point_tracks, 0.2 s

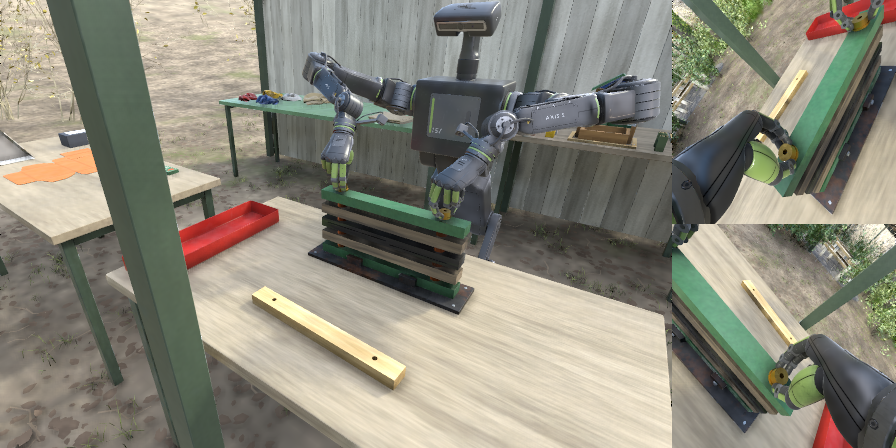R 18 -112 1065, 0 89 47, -31 44 -84, 19, tips 15 30 124, 24 65 125, 6 63 125, -10 41 58, -21 40 52. L 264 -31 908, 0 89 45, 92 -17 34, 20, tips 15 -30 124, 24 -65 125, 7 -65 125, -10 -41 62, -21 -40 56. Base. Camera 1399, 0 -89 -45
0: (341.7, 141.5, 1.009)
1: (343.2, 180.9, 1.081)
2: (339.1, 185.8, 1.048)
3: (0.015, 0.030, 0.124)
4: (0.024, 0.065, 0.125)
5: (0.006, 0.063, 0.125)
6: (-0.010, 0.041, 0.058)
7: (-0.021, 0.040, 0.052)
10: (451.5, 162.1, 0.854)
11: (451.3, 208.8, 0.915)
12: (437.6, 211.5, 0.901)
13: (0.015, -0.030, 0.124)
14: (0.024, -0.065, 0.125)
15: (0.007, -0.065, 0.125)
16: (-0.010, -0.041, 0.062)
17: (-0.021, -0.040, 0.056)
base: (0.000, 0.000, 0.000)

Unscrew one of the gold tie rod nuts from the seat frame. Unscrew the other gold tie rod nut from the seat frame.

0: (341.8, 141.9, 1.010)
1: (341.4, 182.2, 1.076)
2: (341.5, 185.4, 1.054)
3: (0.017, 0.037, 0.122)
4: (0.023, 0.059, 0.124)
5: (0.006, 0.058, 0.123)
6: (-0.010, 0.041, 0.057)
10: (451.3, 162.6, 0.854)
11: (447.6, 209.2, 0.916)
12: (441.3, 212.0, 0.901)
13: (0.015, -0.043, 0.120)
14: (0.023, -0.058, 0.123)
15: (0.005, -0.056, 0.122)
16: (-0.010, -0.041, 0.061)
17: (-0.021, -0.041, 0.055)
